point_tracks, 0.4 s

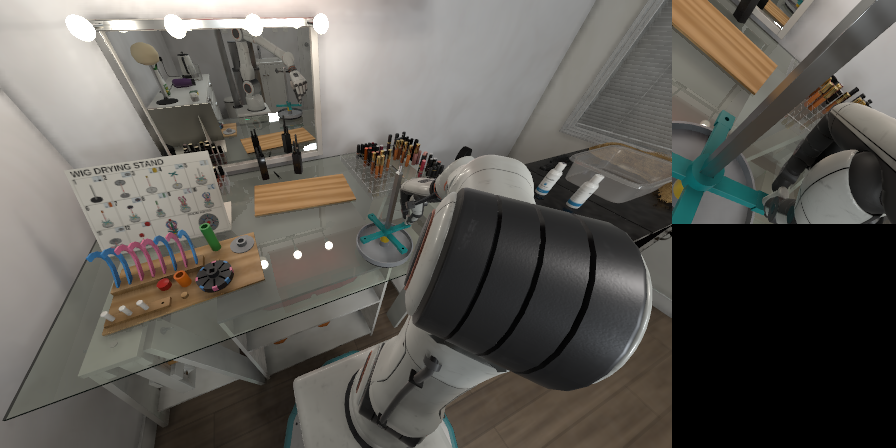R 251 -24 776, 8 64 76, -25 -73 64, 0, tips 22 53 176, 24 80 178, 9 64 89, -14 61 79, -32 60 72. Base. Camera 632, 0 -72 -69
0: (414.1, 190.0, 0.684)
1: (408.8, 218.2, 0.770)
2: (406.2, 214.1, 0.782)
3: (0.022, 0.053, 0.176)
4: (0.024, 0.080, 0.178)
5: (0.009, 0.064, 0.089)
6: (-0.014, 0.061, 0.079)
7: (-0.032, 0.060, 0.072)
base: (0.000, 0.000, 0.000)

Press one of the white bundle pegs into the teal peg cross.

0: (414.0, 190.7, 0.685)
1: (408.9, 219.1, 0.770)
2: (405.9, 214.5, 0.784)
3: (0.022, 0.049, 0.176)
4: (0.023, 0.083, 0.179)
5: (0.009, 0.064, 0.090)
6: (-0.015, 0.062, 0.079)
7: (-0.031, 0.060, 0.072)
base: (0.000, 0.000, -0.001)
